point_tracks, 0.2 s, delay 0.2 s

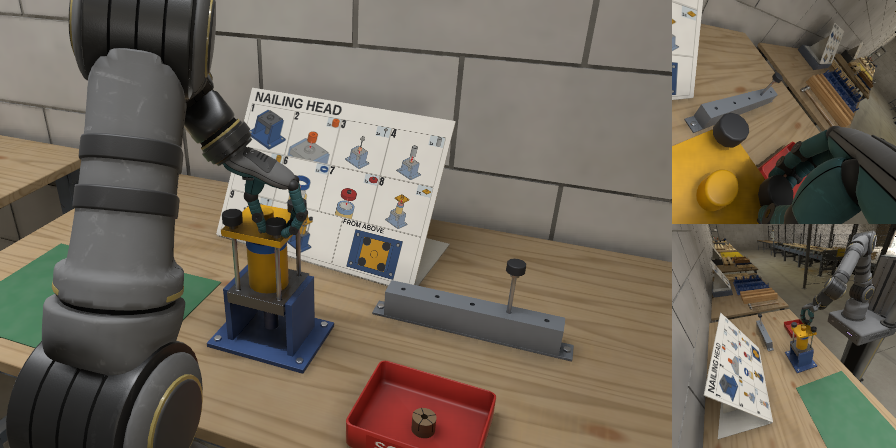R -79 2 817, 0 88 48, 98 9 -16, 19, tips 11 23 104, 20 55 105, 5 55 105. Base. Camera 605, 0 -88 -47
0: (270.7, 139.1, 0.760)
1: (260.5, 223.5, 0.820)
2: (289.3, 226.2, 0.814)
3: (0.011, 0.023, 0.104)
4: (0.020, 0.055, 0.105)
5: (0.005, 0.055, 0.105)
base: (0.000, 0.000, 0.000)

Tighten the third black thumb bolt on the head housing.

0: (270.9, 138.2, 0.761)
1: (267.2, 221.9, 0.823)
2: (282.4, 226.3, 0.813)
3: (0.018, 0.053, 0.091)
4: (0.017, 0.038, 0.099)
5: (0.004, 0.041, 0.098)
